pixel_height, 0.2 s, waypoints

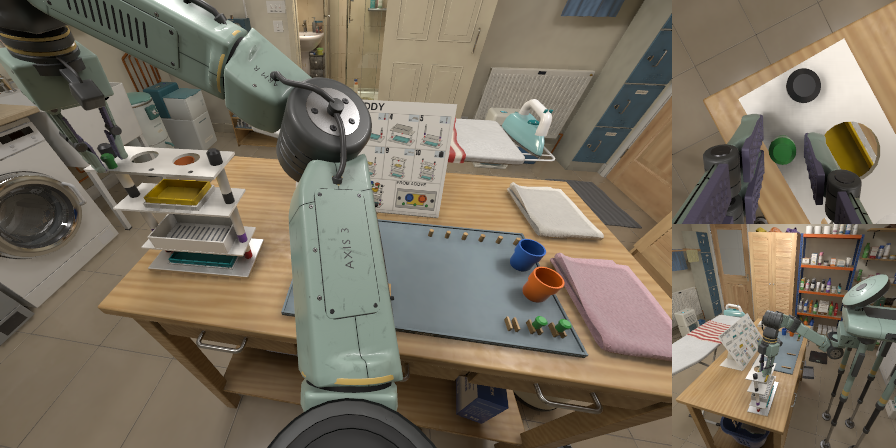R -380 202 396, -20 97 14, 59 0 81, 27. Base. Head 8 42. Camera 492, 0 68 74, 100 0 0

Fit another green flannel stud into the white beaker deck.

R097140310500500500500 B500500500 E500500
